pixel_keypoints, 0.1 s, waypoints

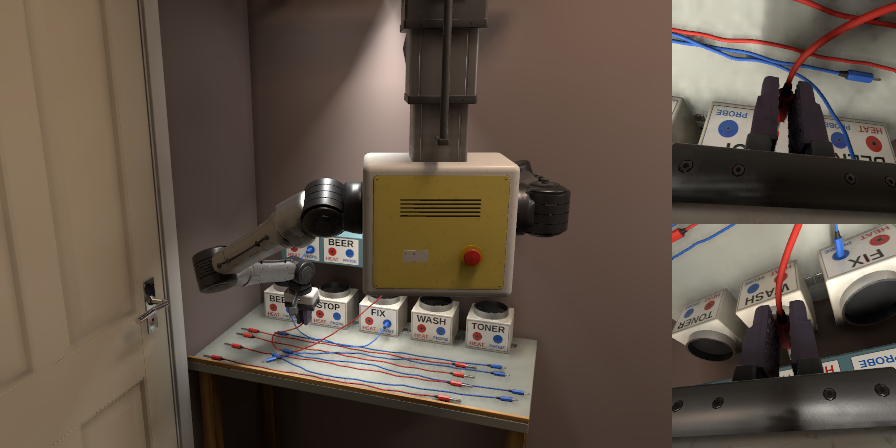R 200 149 1739, 8 93 36, -84 -13 52, 13. L -98 291 1845, 8 90 44, -94 -8 34, 12. Base. Camera 838, -1 -97 -26

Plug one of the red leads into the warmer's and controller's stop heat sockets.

R569508508573565512566564506 L467592519469639518474640520 B500500499
